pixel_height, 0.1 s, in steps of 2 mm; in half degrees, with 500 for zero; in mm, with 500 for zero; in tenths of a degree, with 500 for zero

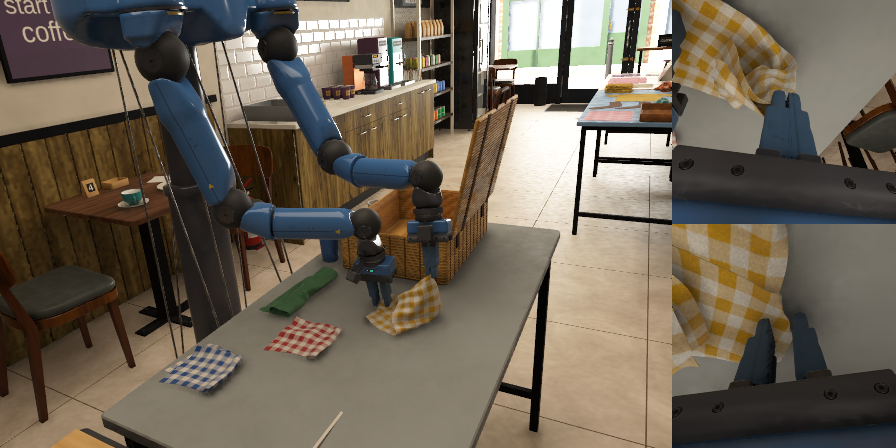R 69 636 1157, 14 98 14, -90 7 44, 21. L 184 536 1090, 0 96 -28, 91 -12 -40, 2. Base. Camera 1451, -3 34 94, 100 7 0

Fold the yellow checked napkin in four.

R381299407500500500496 L431271458500500500498
